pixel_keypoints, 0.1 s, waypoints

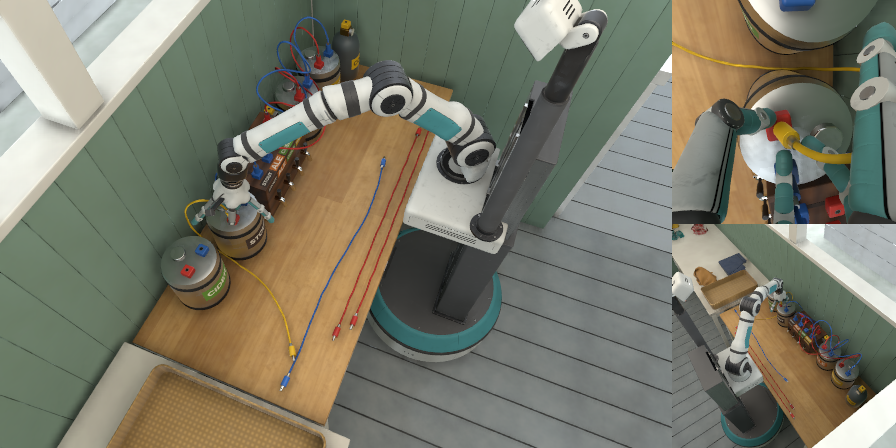R -304 -33 1382, -20 54 82, -14 -84 52, 37, tips 0 -26 146, 100 -33 140, 15 22 146, -15 21 147, -112 -36 129. Base. Camera 1395, 0 -51 -86

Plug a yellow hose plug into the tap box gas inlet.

R392445500395496500395468503t500501499i500500500m500500500r500500500l500501499 B500500500
